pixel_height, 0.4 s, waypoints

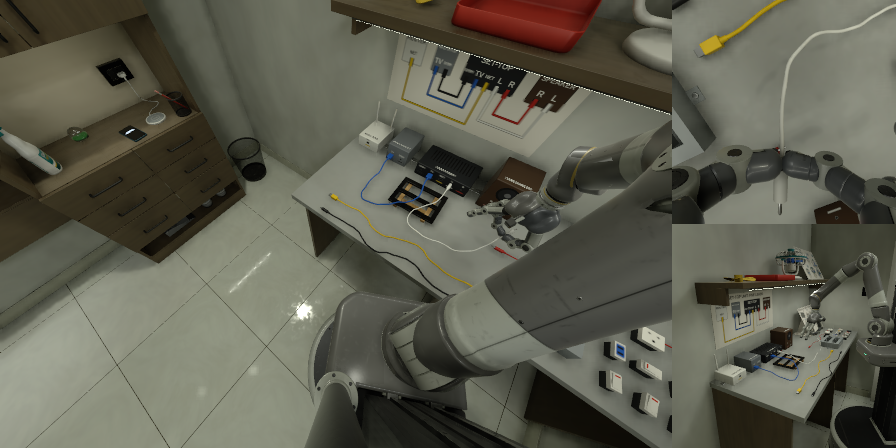R 507 606 321, 0 100 0, -38 0 93, 0, tips 0 -14 158, 30 102 173, 0 8 160, -30 102 173. Base. Camera 741, 0 86 51, 100 0 0

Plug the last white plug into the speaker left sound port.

R503228122501459499501t500502499i500497501m500495497r500498501 B500500500
